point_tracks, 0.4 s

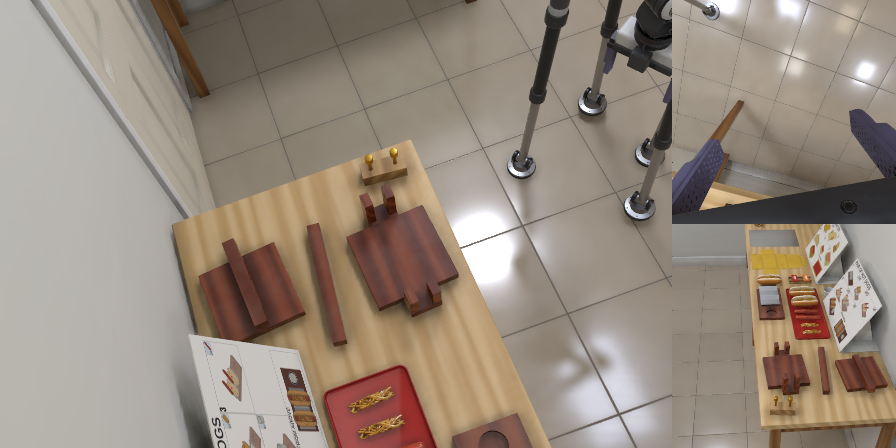R 559 -265 1383, 14 45 88, 76 52 -39, 110. Base. Camera 1456, -14 -45 -88
0: (652.4, 35.9, 1.278)
1: (605.6, 64.1, 1.409)
2: (670.2, 95.5, 1.358)
base: (0.000, 0.000, 0.000)

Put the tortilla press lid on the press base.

0: (651.8, 36.0, 1.278)
1: (605.2, 64.2, 1.409)
2: (669.7, 95.6, 1.358)
base: (0.070, -0.064, 0.000)
